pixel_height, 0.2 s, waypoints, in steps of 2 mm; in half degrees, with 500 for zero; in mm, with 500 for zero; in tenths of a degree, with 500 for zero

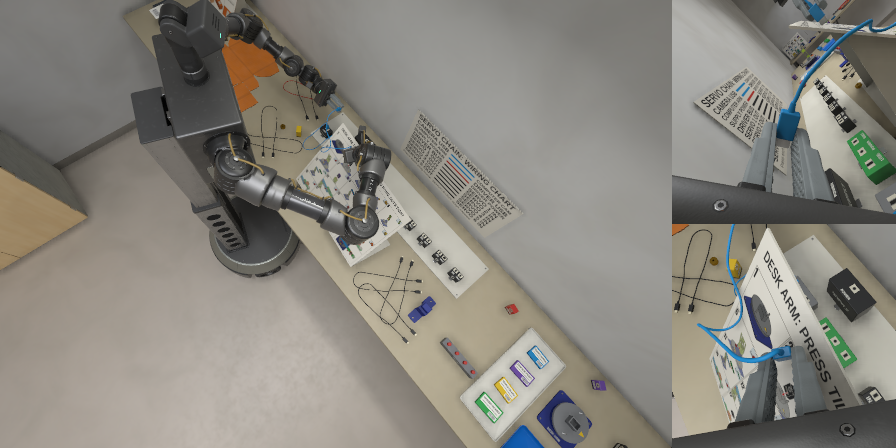R 134 1190 710, -18 81 56, 95 0 31, 15. L 92 1245 956, 65 0 -76, -40 85 -34, 15. Base. Camera 2284, 6 94 32, 100 -6 0

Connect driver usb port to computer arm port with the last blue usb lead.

R350151547500500500485 L339107519500500500485 B502500514
